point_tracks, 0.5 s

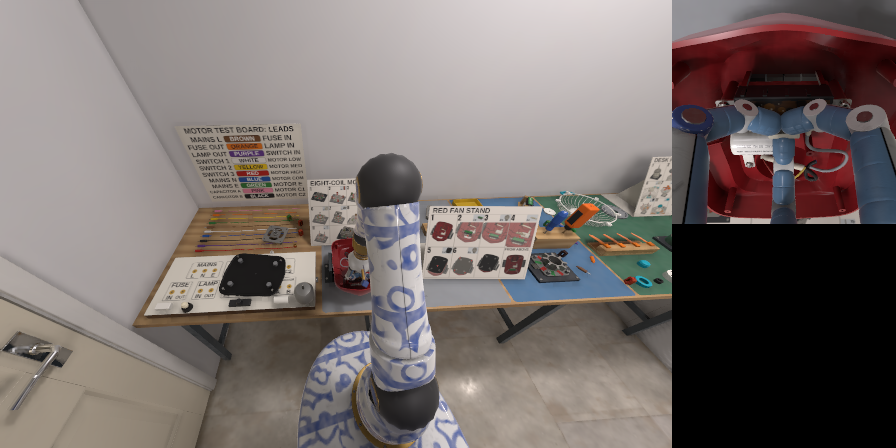R 84 190 841, -1 64 77, -89 -36 29, 4, tips 0 -11 131, 7 2 132, -11 6 132. Base. Head -15 45. Camera 1611, 0 -71 -71
0: (360.5, 256.8, 0.749)
1: (360.4, 275.0, 0.838)
2: (354.4, 272.2, 0.845)
3: (0.000, -0.011, 0.131)
4: (0.007, 0.002, 0.132)
5: (-0.011, 0.006, 0.132)
base: (0.000, 0.000, 0.000)
head: (-0.263, 0.787)

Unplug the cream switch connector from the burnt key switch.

0: (360.8, 255.6, 0.746)
1: (360.1, 273.7, 0.835)
2: (355.1, 271.4, 0.841)
3: (0.000, 0.001, 0.124)
4: (-0.009, -0.005, 0.117)
5: (0.006, -0.004, 0.118)
head: (-0.260, 0.786)
